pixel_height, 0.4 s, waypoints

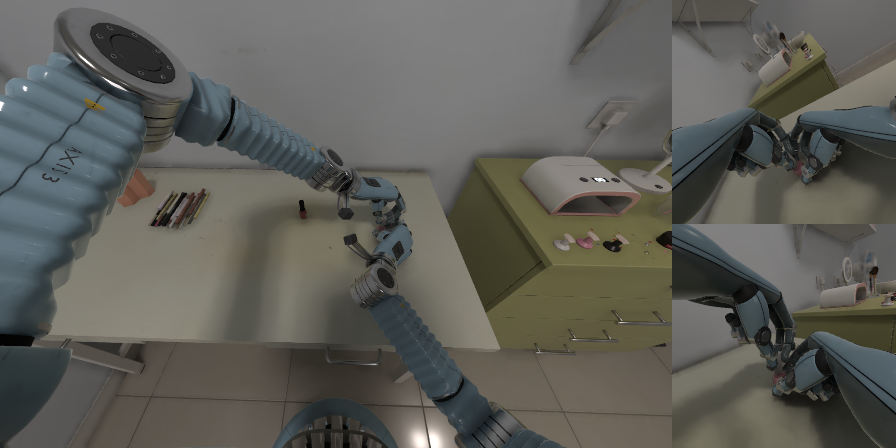R 130 487 415, -37 64 67, 83 -9 54, 0, tips 18 73 127, 16 108 128, 6 65 80, -10 64 58, -22 63 51. L 130 443 421, -1 100 0, -94 -1 -35, 6, tips 16 -77 126, 25 -99 127, 6 -100 127, -10 -64 58, -22 -62 51. Camera 511, 0 74 67, 100 0 0

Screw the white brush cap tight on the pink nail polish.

R380230022500500500501t499517494i503478495m501500495r500500500l501500500 L382217068499522499494t501489496i499507498m500507497r499499500l501500499
